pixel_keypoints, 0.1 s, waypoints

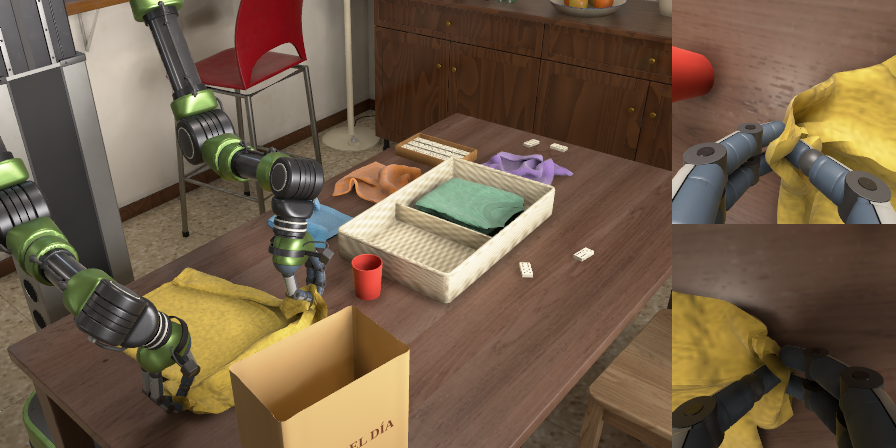R -265 289 1163, 4 86 51, -67 40 -63, 0, tips 0 -9 145, 12 5 147, -12 3 147. L -49 130 1343, 26 73 63, -53 65 -54, 0, tips 0 6 145, 12 -6 147, -12 -7 147. Base. Camera 864, -4 -86 -51

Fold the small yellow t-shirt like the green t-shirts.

R330677500346756500337767500t500529482i500475486m500475485 L444546486462616488468605488t500470479i500525485m500524486 B499499500
